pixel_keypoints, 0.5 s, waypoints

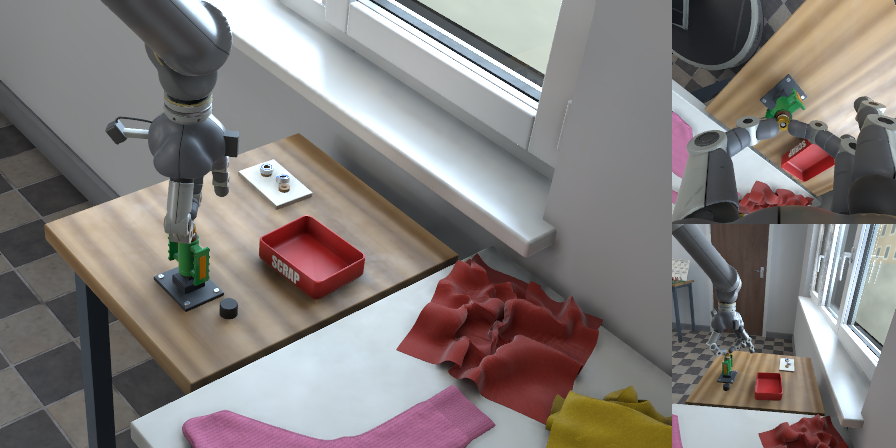R -200 -1 1455, -9 79 60, 8 -60 80, 10, tips 0 -18 158, 30 99 175, 0 15 161, -30 97 176. Base. Camera 1007, 8 -79 -60

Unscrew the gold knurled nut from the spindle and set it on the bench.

R354388499359504505348495493t500509495i500500500m500484490r500500500 B500500500
